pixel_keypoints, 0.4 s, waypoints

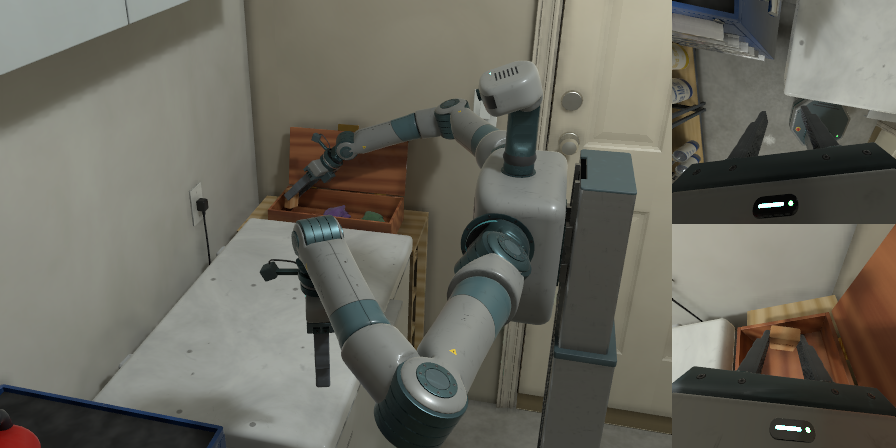R -137 -97 2354, -66 56 50, 48 -19 85, 49. L -24 254 1291, 2 89 46, -4 -45 89, 63. Base. Camera 1854, -2 -89 -45

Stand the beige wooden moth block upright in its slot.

R475424504449462506455451502 L484627500485690500486733500 B500500500
